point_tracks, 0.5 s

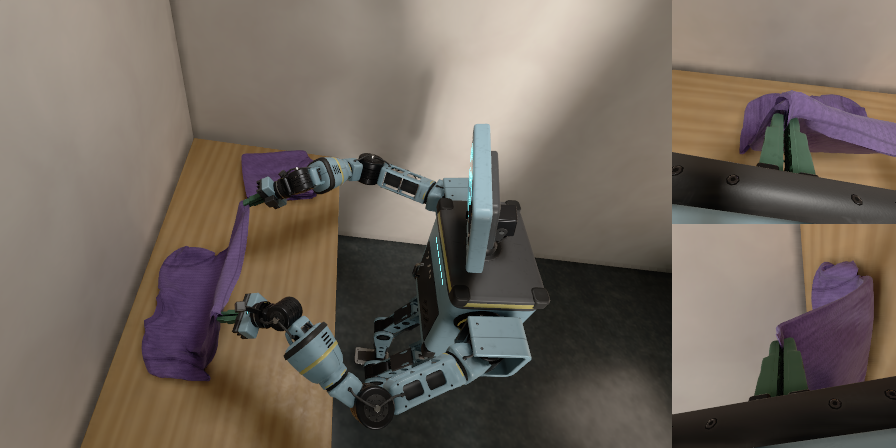R -299 -70 1315, -90 33 30, 43 48 76, 3. L -313 259 1078, -88 15 45, 17 -77 61, 4. Base. Camera 1436, 16 -58 -80
0: (277.0, 189.8, 1.279)
1: (244.7, 200.5, 1.306)
2: (248.8, 204.0, 1.323)
10: (256.5, 314.2, 1.024)
11: (223.8, 312.3, 1.085)
12: (220.7, 320.3, 1.070)
base: (0.000, 0.000, 0.000)

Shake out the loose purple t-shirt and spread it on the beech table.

0: (269.5, 188.6, 1.276)
1: (237.6, 199.6, 1.304)
2: (241.3, 202.7, 1.319)
10: (246.8, 313.1, 1.022)
11: (214.3, 312.0, 1.081)
12: (211.6, 318.6, 1.069)
base: (-0.024, 0.001, 0.000)
